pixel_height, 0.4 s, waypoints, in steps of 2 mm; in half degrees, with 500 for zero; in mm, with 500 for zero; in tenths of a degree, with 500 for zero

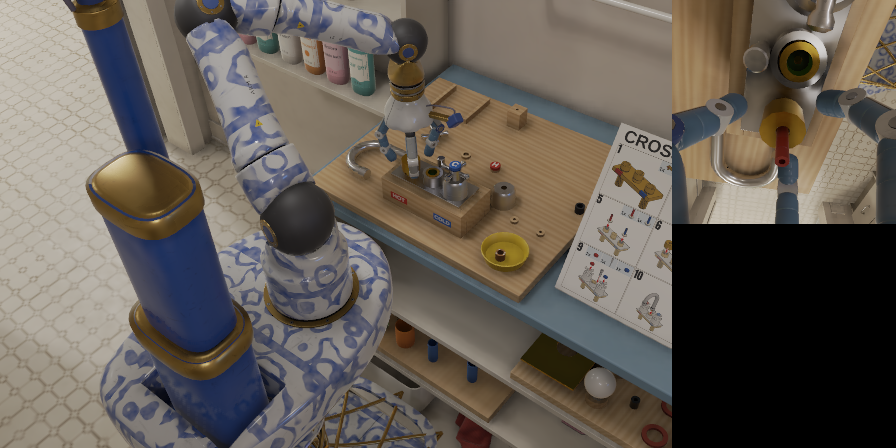R 43 943 1115, 0 100 0, -87 0 -50, 59, tips 0 -39 146, 34 15 146, -29 21 146. Base. Camera 1799, -7 70 71, 99 10 0

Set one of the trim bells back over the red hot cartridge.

R410154431500499500507t500498500i502505500m494500500 B500500500
